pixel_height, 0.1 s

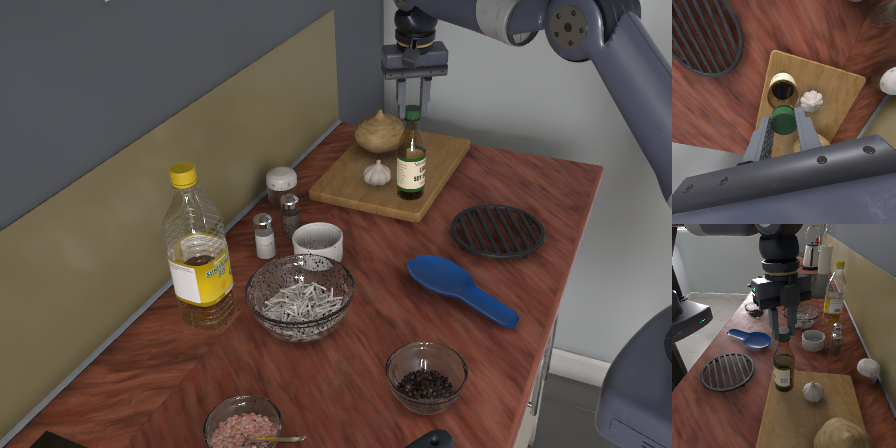R 116 552 1200, -2 100 5, -99 -1 -11, 29. Camera 757, -3 55 83, 100 5 0

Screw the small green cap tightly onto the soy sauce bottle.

R412121181497548502471
